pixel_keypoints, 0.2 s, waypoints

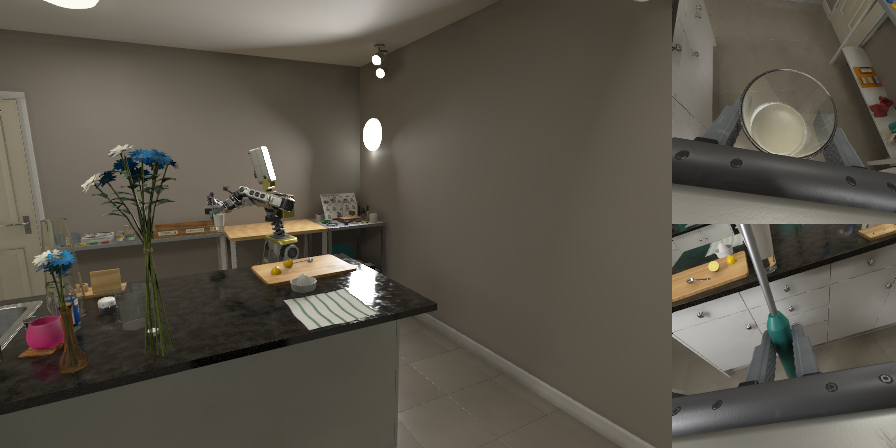R -843 -50 2466, 31 52 -79, -94 7 -32, 19. L -732 -77 2207, -80 60 1, -12 -19 97, 73. Base. Camera 608, -1 -98 -18

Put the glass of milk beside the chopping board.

R377475500378487499377488501 L397463500383478496380481504 B532503570
